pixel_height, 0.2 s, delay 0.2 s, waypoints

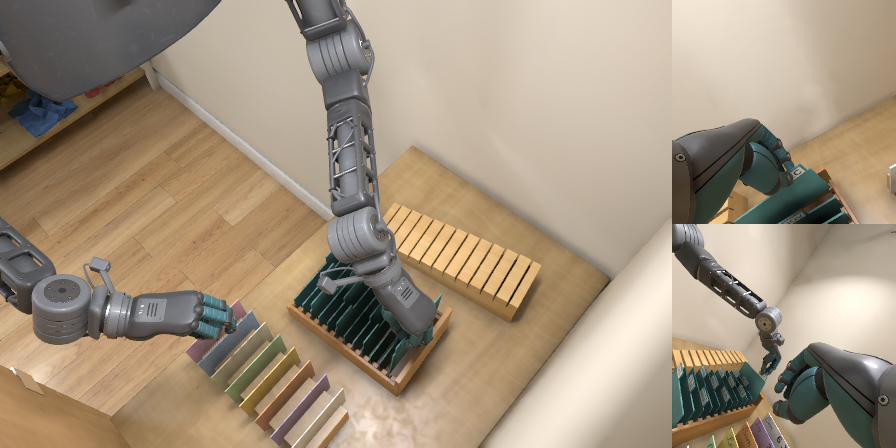R -228 763 284, 50 87 0, 86 -50 1, 10, tips 15 34 124, 24 59 125, 6 59 126, -10 40 66. L 61 874 296, 1 100 -10, -78 7 63, 0, tips 15 -41 124, 24 -54 125, 7 -54 125, -10 -42 56. Base. Camera 1063, -6 86 51, 100 7 0

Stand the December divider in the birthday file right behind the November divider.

R220323300501499500499t500501500i500500500m500500500r500500500 L402343156500498500501t501490497i499504498m499504498r500500500 B500500500
